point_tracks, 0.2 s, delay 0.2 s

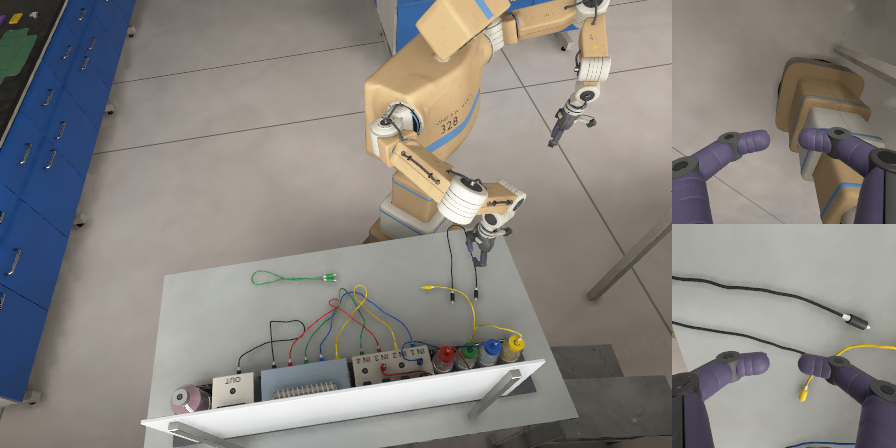R 442 104 1355, -5 57 82, 16 82 -56, 22, tips 0 -20 130, 0 19 131. L 775 -302 1497, -3 51 86, -44 77 -47, 21, tips 0 19 130, 0 -19 131. Base. Camera 1312, -9 -55 -83
0: (483.3, 234.8, 1.256)
1: (468.6, 249.4, 1.366)
2: (473.0, 260.4, 1.343)
3: (0.000, -0.020, 0.130)
4: (0.000, 0.019, 0.131)
10: (567.3, 114.8, 1.393)
11: (549.1, 143.1, 1.487)
12: (551.3, 135.3, 1.506)
13: (0.000, 0.019, 0.130)
14: (0.000, -0.019, 0.131)
base: (0.000, 0.000, 0.000)

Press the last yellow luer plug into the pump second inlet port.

0: (483.9, 234.4, 1.257)
1: (469.2, 249.1, 1.367)
2: (473.6, 260.1, 1.344)
3: (0.000, -0.020, 0.129)
10: (567.9, 114.6, 1.395)
11: (549.6, 143.0, 1.488)
12: (551.8, 135.2, 1.508)
13: (0.000, 0.020, 0.130)
base: (-0.005, -0.012, 0.000)
